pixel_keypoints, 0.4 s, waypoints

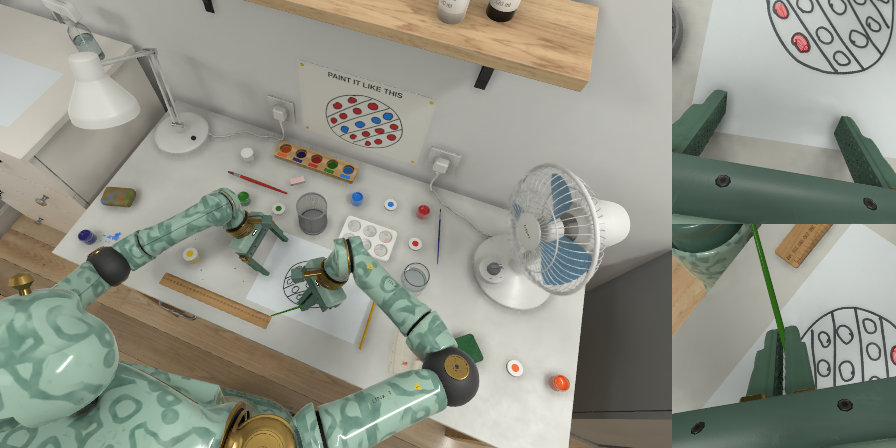R -75 192 905, -49 61 62, -48 -79 39, 5. L -166 82 1005, 49 58 65, -41 81 -42, 96. Base. Camera 1700, 1 -46 -89

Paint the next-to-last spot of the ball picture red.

R494576504472619505469610502 L410507505426575503448517507 B500500500
